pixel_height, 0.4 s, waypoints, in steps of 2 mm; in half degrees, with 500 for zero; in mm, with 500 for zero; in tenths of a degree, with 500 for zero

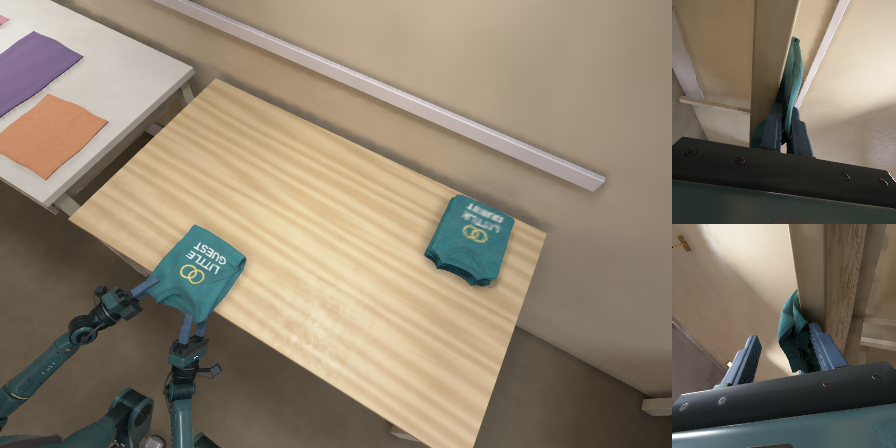R -345 1037 252, 21 -49 84, 25 86 44, 59. L -474 1032 347, 77 -1 64, -1 -100 0, 8. Base. Camera 1844, 3 89 46, 100 -3 0

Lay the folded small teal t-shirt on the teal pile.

R195314407493500504500 L154281406500500500497 B500500500
